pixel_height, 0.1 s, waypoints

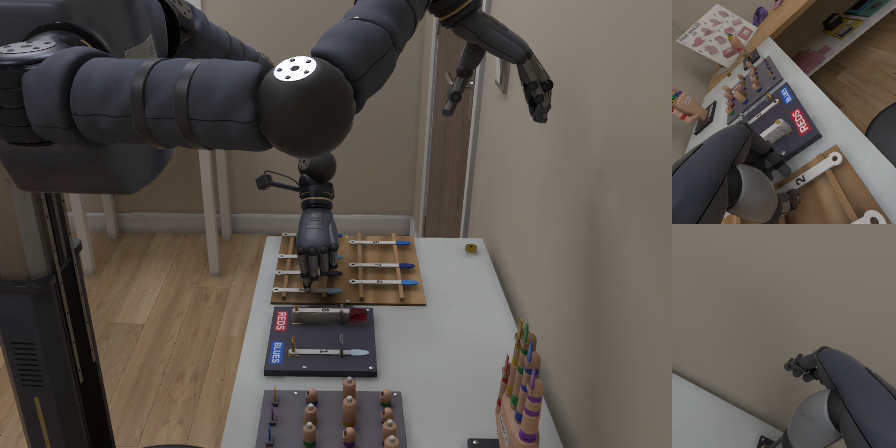R 213 273 889, 0 100 0, 100 0 -6, 96, tips 15 -12 123, 21 106 124, 4 106 125, -13 107 122, -28 104 102. L -49 669 1085, 0 100 -8, 1 8 100, 7, tips 15 -31 125, 16 -62 125, 7 -43 74, -9 -41 65, -21 -39 59. Camera 699, 0 45 89, 100 0 0

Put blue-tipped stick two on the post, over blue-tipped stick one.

R492108425500501500500 L307285022499500499499t500500500i499499500m500500500r500500500l499500500
